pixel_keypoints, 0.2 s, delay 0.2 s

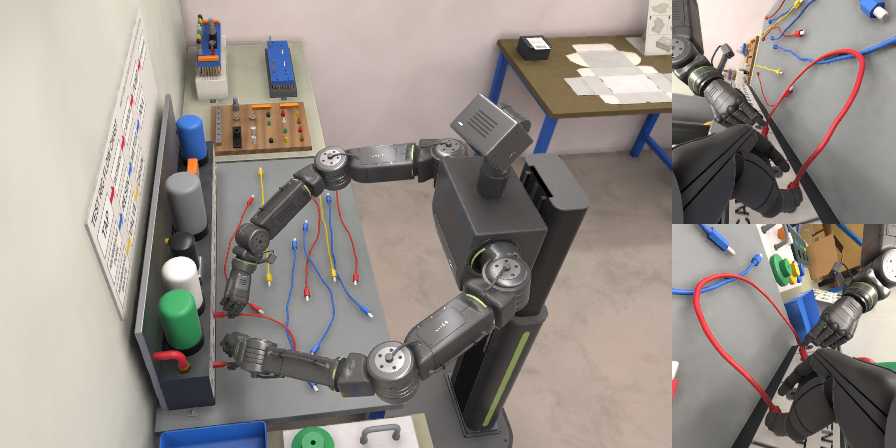R -275 224 1486, -51 66 55, 17 70 -69, 12, tips 12 22 104, 13 56 105, 5 36 62, -8 34 56, -18 33 50. L -254 329 1378, -54 63 55, 6 69 -73, 12, tips 12 -22 104, 12 -56 105, 5 -36 62, -9 -34 55, -18 -32 50. Base. Camera 1279, 4 -72 -69

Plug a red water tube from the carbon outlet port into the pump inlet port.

R420574492401602498400614502t500499500i500500500m500500500r500500500l500500500 L424646494402702486401691483t499501500i500500500m500500500r500500500l500500500 B500500500
